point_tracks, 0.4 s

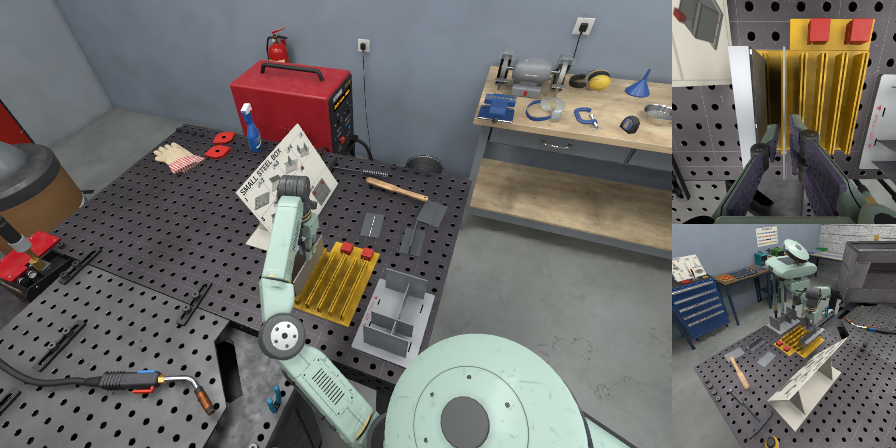R -89 80 1107, 7 69 72, 92 24 -32, 14. Base. Camera 1001, -7 -69 -72
0: (300.3, 221.9, 1.021)
1: (300.7, 247.9, 1.112)
2: (310.7, 250.9, 1.102)
base: (0.000, 0.000, 0.000)

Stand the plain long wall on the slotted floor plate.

0: (301.5, 226.3, 1.033)
1: (301.6, 251.4, 1.125)
2: (311.5, 254.5, 1.114)
